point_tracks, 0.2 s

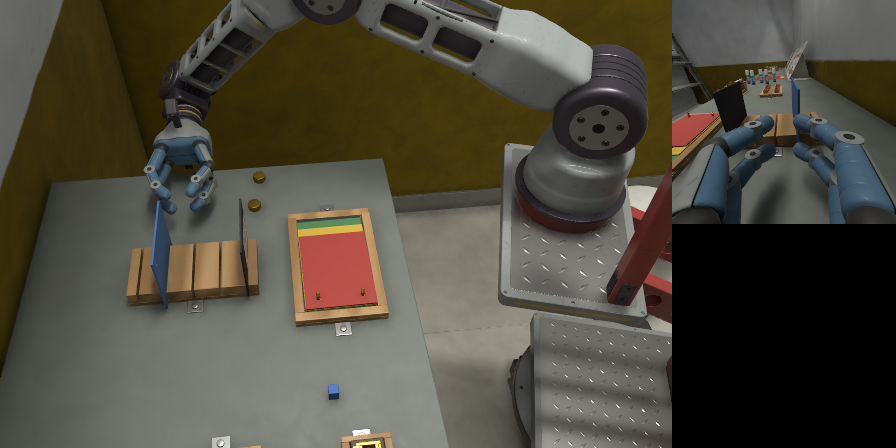R -245 -42 1020, 10 81 -57, -99 10 -4, 21, tips 18 -18 147, 18 18 147, -18 18 147, -18 -18 147. Base. Camera 1660, 0 -67 -74
0: (182.6, 140.4, 1.089)
1: (192.9, 195.3, 1.021)
2: (167.1, 197.8, 1.019)
3: (0.018, -0.018, 0.147)
4: (0.018, 0.018, 0.147)
5: (-0.018, 0.018, 0.147)
6: (-0.018, -0.018, 0.147)
base: (0.000, 0.000, 0.000)

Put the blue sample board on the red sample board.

0: (172.3, 148.8, 1.085)
1: (182.0, 204.1, 1.016)
2: (156.2, 206.1, 1.013)
